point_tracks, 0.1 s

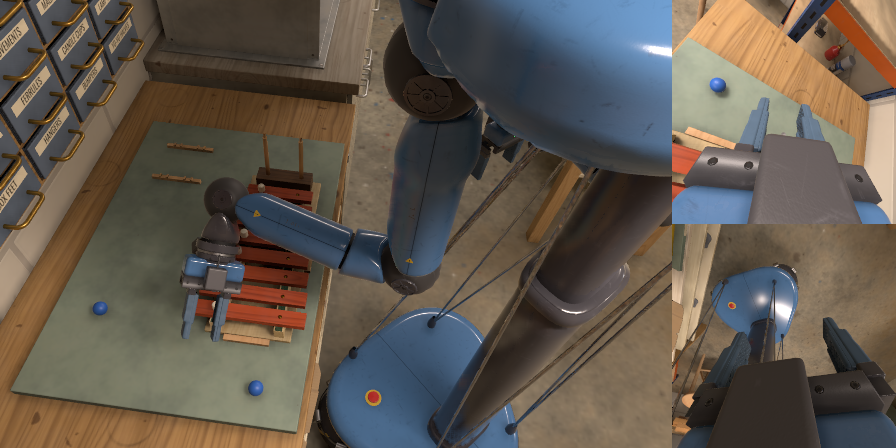R 361 -138 1146, -4 61 79, 83 -42 37, 94. L -225 179 832, -20 98 1, -91 -18 -38, 38. Base. Camera 930, 4 -61 -79
0: (508.7, 122.6, 1.052)
1: (474.1, 172.3, 1.125)
2: (509.6, 153.8, 1.167)
10: (213.9, 259.7, 0.831)
11: (182.2, 328.5, 0.821)
12: (217.1, 331.9, 0.843)
base: (0.000, 0.000, 0.000)

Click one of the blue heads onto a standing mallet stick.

0: (508.7, 122.7, 1.051)
1: (474.1, 172.3, 1.125)
2: (509.6, 153.8, 1.167)
10: (211.9, 280.7, 0.820)
11: (195.8, 353.4, 0.823)
12: (229.6, 347.2, 0.852)
